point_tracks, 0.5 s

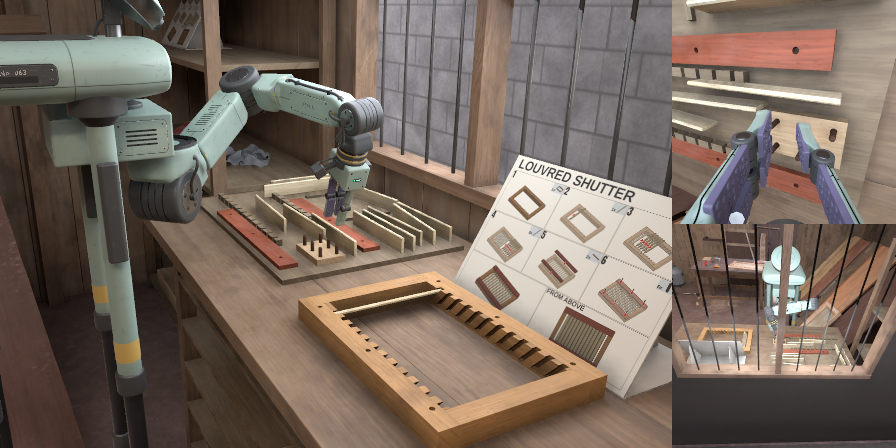R 4 -23 1431, -18 77 61, 44 62 -65, 23. Base. Camera 541, 1 -95 -32
0: (347.1, 167.8, 1.358)
1: (332.4, 206.5, 1.445)
2: (340.9, 218.4, 1.417)
base: (0.000, 0.000, 0.000)

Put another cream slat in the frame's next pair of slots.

0: (329.1, 148.2, 1.506)
1: (318.5, 188.3, 1.585)
2: (326.6, 197.2, 1.554)
